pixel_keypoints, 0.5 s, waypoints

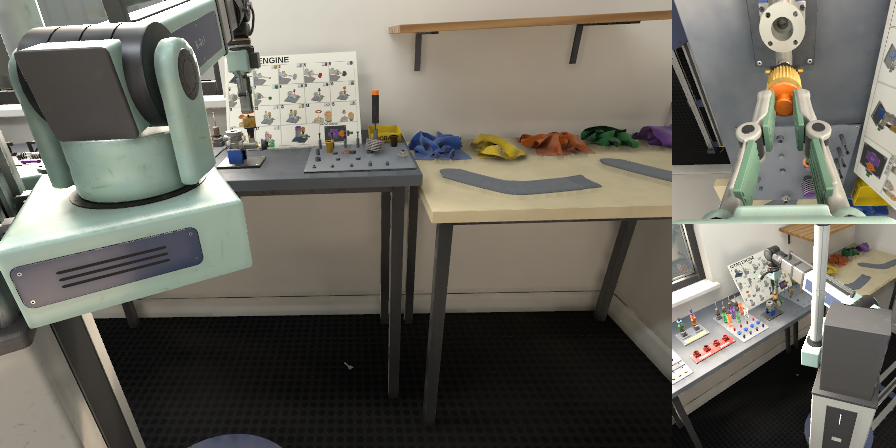R -234 -311 1018, 5 90 44, 3 -44 90, 15. Base. Camera 1161, -5 -90 -44

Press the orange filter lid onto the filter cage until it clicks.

R405257506410331512412329499
